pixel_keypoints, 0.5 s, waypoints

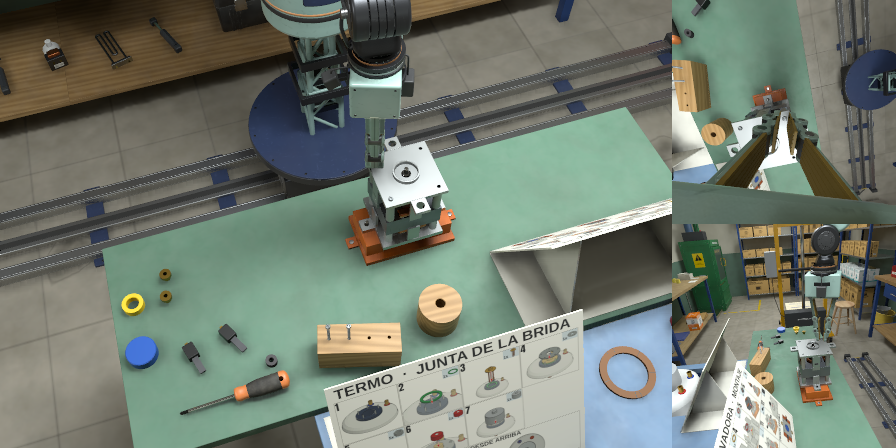R 71 -130 1337, 3 53 85, 6 -85 53, 15. Base. Camera 1286, -3 -53 -85

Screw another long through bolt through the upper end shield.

R538328500544401502531385498 B500501500
